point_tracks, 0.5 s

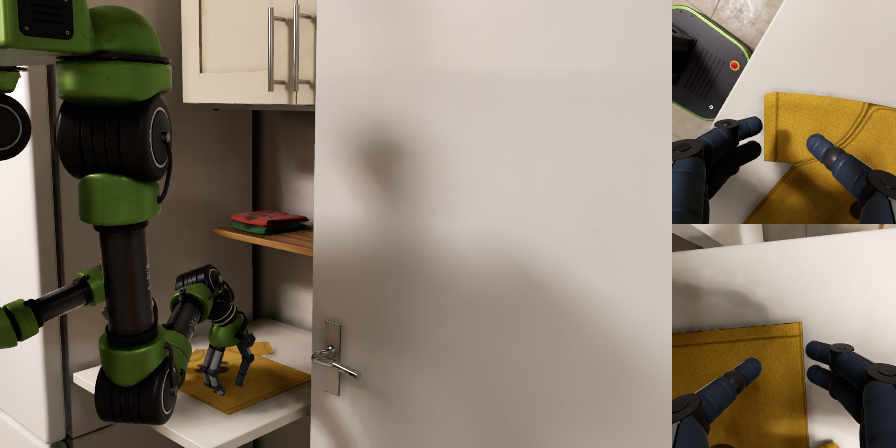R -226 336 1393, -2 99 17, -67 11 -74, 37, tips 0 -28 146, 12 27 146, -12 27 146. L -441 314 1489, -2 99 17, 21 -16 96, 38, tips 0 28 145, 12 -27 147, -12 -27 147. Camera 1492, 2 -99 -17
0: (227.5, 327.5, 1.373)
1: (238.5, 378.1, 1.414)
2: (217.2, 386.0, 1.372)
3: (0.000, -0.028, 0.146)
4: (0.012, 0.027, 0.146)
5: (-0.012, 0.027, 0.146)
10: (138.2, 310.9, 1.468)
11: (146.0, 357.5, 1.516)
12: (133.4, 366.8, 1.461)
13: (0.000, 0.028, 0.145)
14: (0.012, -0.027, 0.147)
15: (-0.012, -0.027, 0.147)

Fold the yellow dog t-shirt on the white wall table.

0: (228.8, 332.4, 1.377)
1: (239.7, 382.7, 1.418)
2: (218.4, 390.7, 1.376)
3: (0.000, -0.028, 0.145)
4: (0.012, 0.028, 0.146)
5: (-0.012, 0.028, 0.146)
10: (139.5, 315.3, 1.473)
11: (147.3, 361.6, 1.521)
12: (134.7, 371.2, 1.465)
13: (0.000, 0.028, 0.146)
